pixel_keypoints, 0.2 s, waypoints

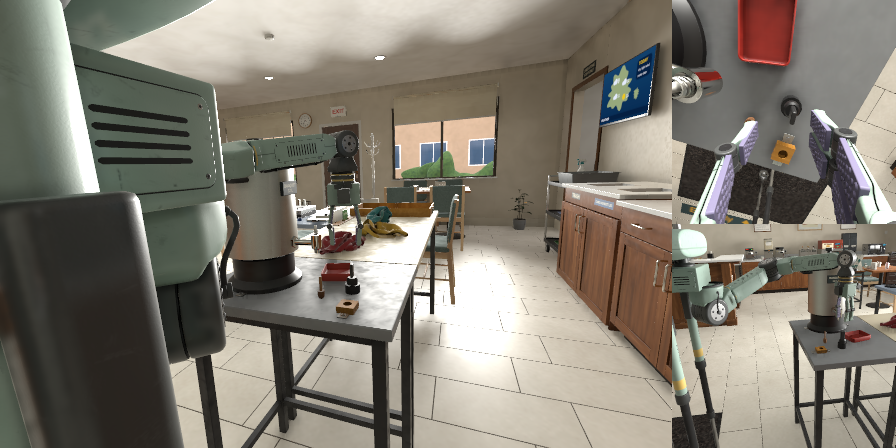R 25 38 830, 5 98 18, 100 -4 -3, 56. Base. Camera 338, -5 -98 -18

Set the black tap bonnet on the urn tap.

R511473497499539495527536500 B500500500
